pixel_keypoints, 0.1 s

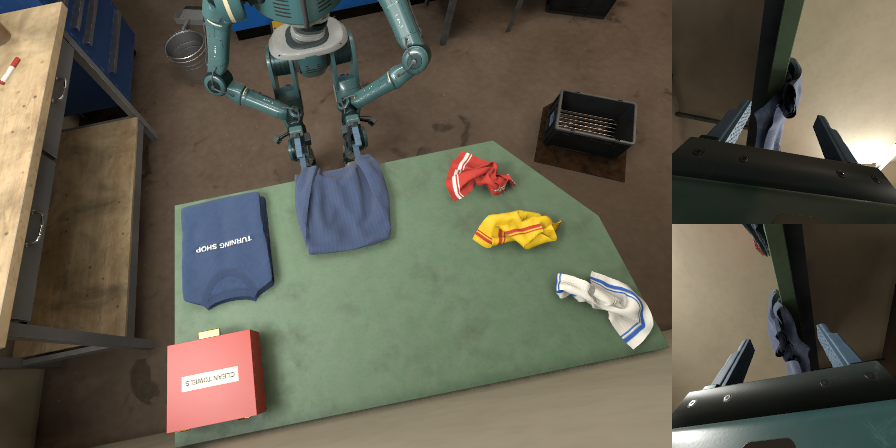R -122 -221 1231, 17 91 -39, 8 38 92, 85. L 81 -261 1228, 17 90 -40, -6 -39 -92, 85. Base. Camera 1843, -8 -38 -92

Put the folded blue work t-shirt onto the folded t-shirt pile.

R460368502462395502467419502 L515351500 B500500500
